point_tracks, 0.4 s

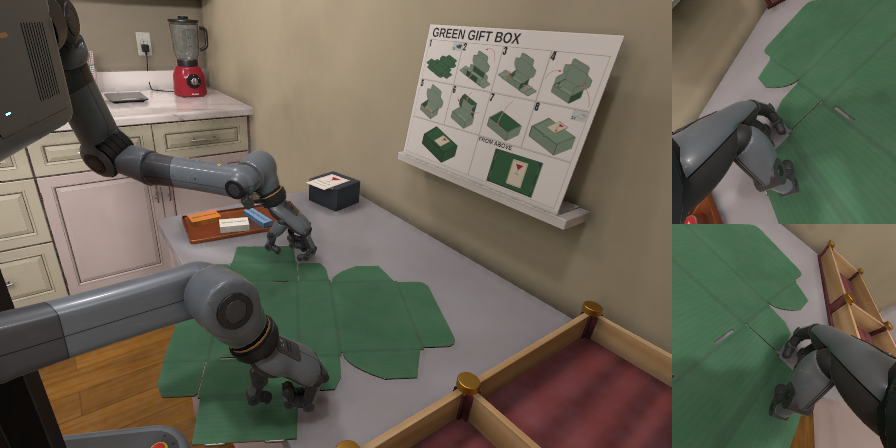R -76 265 625, -19 89 42, 96 7 28, 25, tips 17 18 108, 27 75 109, 6 44 75, -13 40 67. L -113 76 999, -20 87 44, -98 -20 -5, 25, tips 17 -18 108, 27 -75 109, 6 -44 75, -13 -40 67. Base. Camera 529, 4 -89 -45
0: (296.5, 338.0, 0.575)
1: (269.2, 400.7, 0.618)
2: (298.9, 399.3, 0.631)
3: (0.017, 0.018, 0.108)
4: (0.027, 0.075, 0.109)
5: (0.006, 0.044, 0.075)
6: (-0.013, 0.040, 0.067)
10: (295.9, 210.6, 0.946)
11: (278.6, 253.0, 0.998)
12: (297.0, 256.7, 1.000)
13: (0.017, -0.018, 0.108)
14: (0.027, -0.075, 0.109)
15: (0.006, -0.044, 0.075)
16: (-0.013, -0.040, 0.067)
base: (0.000, 0.000, 0.000)

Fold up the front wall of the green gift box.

0: (294.1, 310.1, 0.584)
1: (260.9, 378.6, 0.617)
2: (305.1, 370.1, 0.648)
3: (0.017, -0.002, 0.124)
4: (0.028, 0.094, 0.125)
10: (266.6, 204.7, 0.893)
11: (257.6, 251.9, 0.948)
12: (278.7, 252.3, 0.951)
13: (0.017, -0.016, 0.108)
14: (0.027, -0.077, 0.109)
